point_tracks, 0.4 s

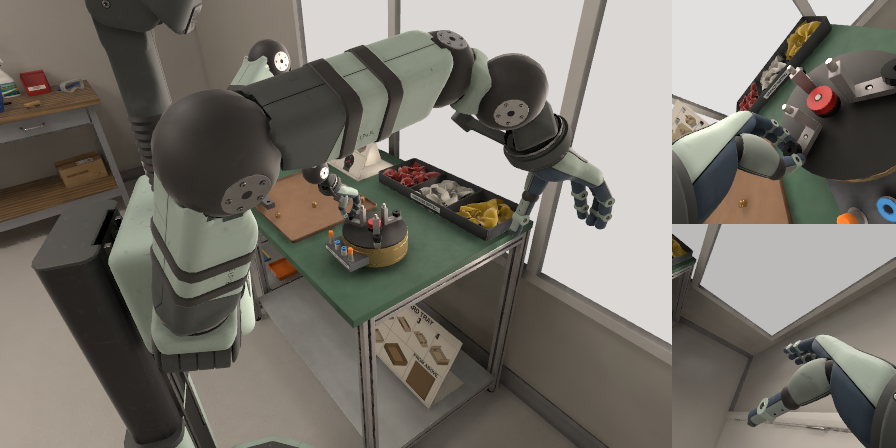R 269 -3 529, 7 84 54, 97 -19 16, 81, tips 13 -10 103, 18 89 104, 3 89 105, -11 90 102. L 39 -26 1245, 7 84 54, -74 41 -53, 16, tips 17 -25 104, 19 -54 105, 5 -52 105, -8 -35 48. Base. Camera 762, -7 -84 -54
0: (572.8, 127.9, 0.464)
1: (514.1, 227.8, 0.521)
2: (586.0, 213.0, 0.537)
3: (0.013, -0.010, 0.103)
4: (0.018, 0.089, 0.104)
5: (0.003, 0.089, 0.105)
6: (-0.011, 0.090, 0.102)
10: (346.0, 177.4, 1.181)
11: (344.0, 216.5, 1.236)
12: (352.8, 211.6, 1.255)
13: (0.017, -0.025, 0.104)
14: (0.019, -0.054, 0.105)
15: (0.005, -0.052, 0.105)
16: (-0.008, -0.035, 0.048)
base: (0.000, 0.000, 0.000)

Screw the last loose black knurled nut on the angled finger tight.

0: (573.6, 128.5, 0.464)
1: (514.8, 228.4, 0.521)
2: (586.7, 213.5, 0.536)
10: (346.2, 177.3, 1.180)
11: (345.8, 215.3, 1.240)
12: (351.3, 212.6, 1.250)
13: (0.010, -0.049, 0.094)
14: (0.018, -0.042, 0.101)
15: (0.004, -0.042, 0.101)
16: (-0.008, -0.036, 0.047)
